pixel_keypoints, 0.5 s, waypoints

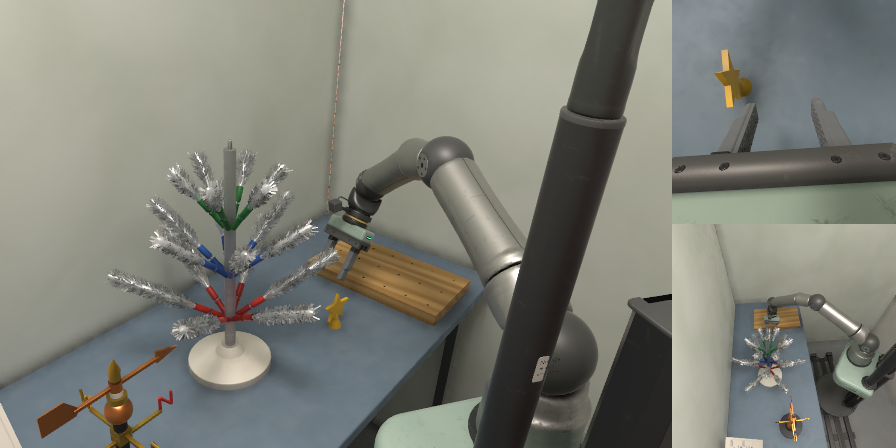R -9 109 1387, -42 90 5, -71 -37 60, 55. Base. Camera 787, 8 -89 -45

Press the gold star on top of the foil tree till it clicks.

R521525472513606472490586473
